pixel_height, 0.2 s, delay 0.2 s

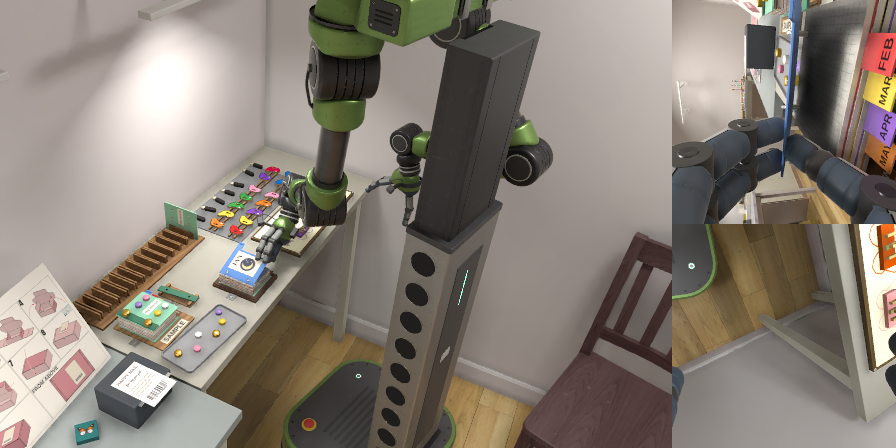R 241 1050 1548, -32 91 25, -71 -41 57, 126, tips 0 -75 146, 12 74 147, -12 74 147. L -111 1106 1325, -40 23 -89, 11 97 20, 0, tips 0 8 145, 12 -6 146, -12 -5 147. Base. Camera 1179, 5 59 81, 100 -8 0

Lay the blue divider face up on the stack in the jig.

R387203129i500500500m500500500 L262259071518500493501t500503500i500498500m500497500 B500500500
